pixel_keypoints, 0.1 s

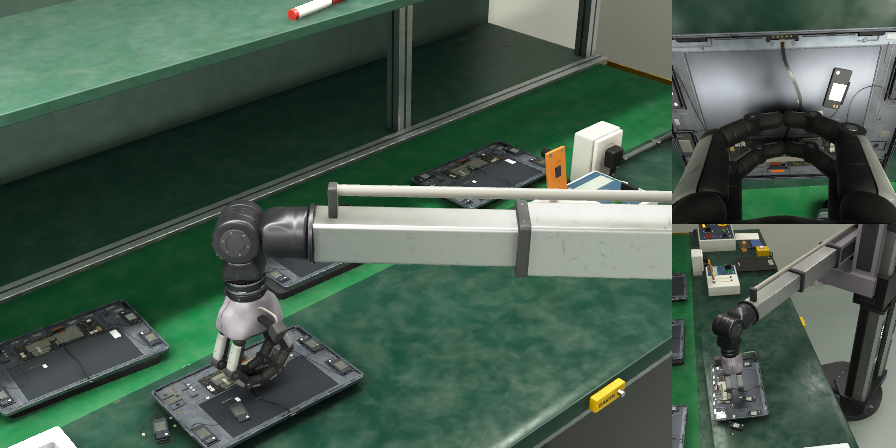R -120 231 1533, 5 89 45, -79 31 -53, 0, tips 18 -7 131, 18 6 131, -18 6 131, -18 -6 131. Camera 978, -2 -87 -49

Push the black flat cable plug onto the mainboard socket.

R412628500425727500413735500t500502499i500496498m500496497r500503498
